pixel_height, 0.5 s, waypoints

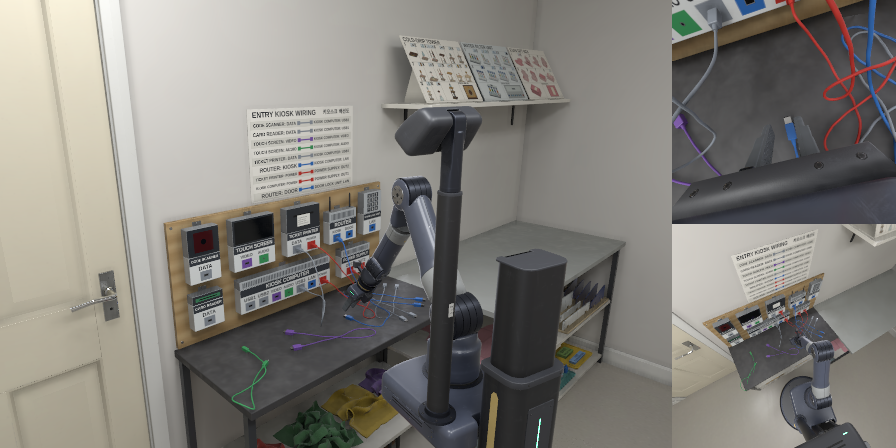R 45 763 1628, -43 82 39, 68 0 73, 31. Base. Camera 820, 0 27 96, 100 0 0

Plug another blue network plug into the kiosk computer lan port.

R350315015500499500500 B500500500
